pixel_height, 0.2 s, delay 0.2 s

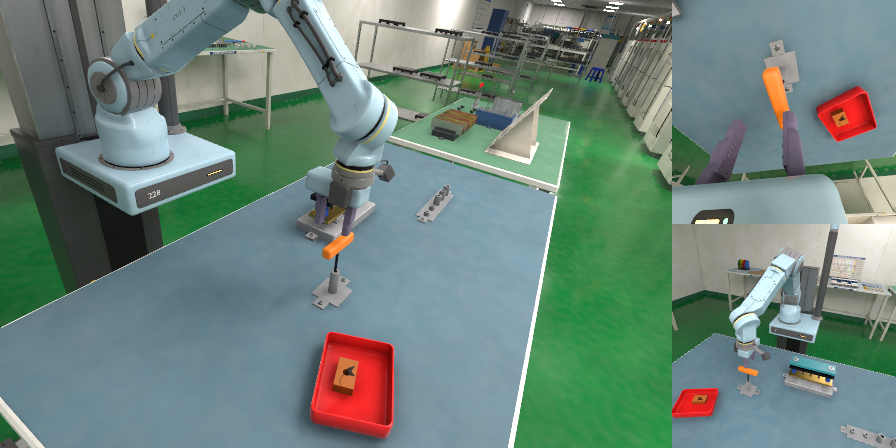R 57 333 540, -1 100 -1, 85 0 -53, 45. Base. Camera 486, 7 52 85, 99 -13 0

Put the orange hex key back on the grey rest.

R327200191500500500500 B500500500
